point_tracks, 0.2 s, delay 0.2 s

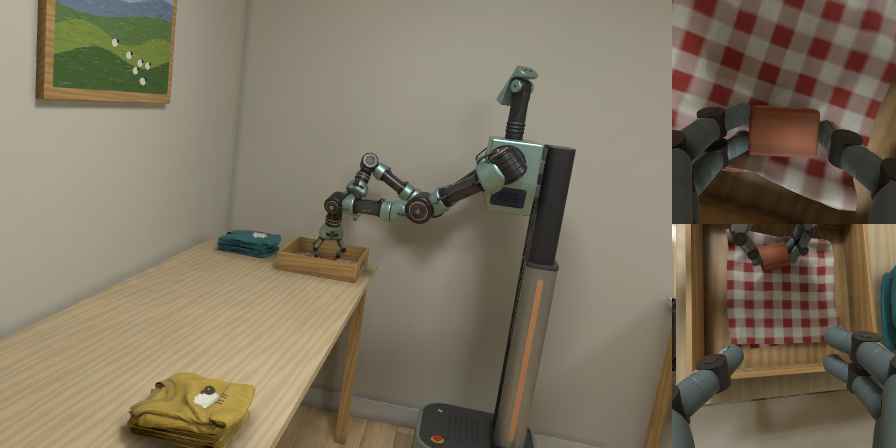R 43 -43 2524, -40 88 -25, -92 -37 13, 59, tips 0 -39 146, 12 37 147, -12 38 147. L -32 127 2395, -14 86 48, 99 10 9, 45, tips 0 31 145, 12 -31 147, -12 -31 146. Base. Camera 646, 12 -97 -19
0: (357.3, 186.3, 2.553)
1: (354.9, 216.0, 2.518)
2: (336.6, 208.7, 2.529)
3: (0.000, -0.039, 0.146)
4: (0.012, 0.037, 0.147)
5: (-0.012, 0.038, 0.147)
10: (330.8, 229.3, 2.336)
11: (335.1, 257.2, 2.398)
12: (318.2, 255.5, 2.392)
13: (0.000, 0.031, 0.145)
14: (0.012, -0.031, 0.147)
15: (-0.012, -0.031, 0.146)
base: (0.000, 0.000, 0.000)

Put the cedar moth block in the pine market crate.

0: (357.3, 186.3, 2.553)
1: (354.9, 216.0, 2.518)
2: (336.5, 208.6, 2.529)
4: (0.012, 0.038, 0.147)
10: (330.7, 231.4, 2.338)
11: (333.0, 259.1, 2.399)
12: (320.0, 257.8, 2.394)
13: (0.000, 0.016, 0.141)
14: (0.012, -0.019, 0.143)
15: (-0.012, -0.019, 0.143)
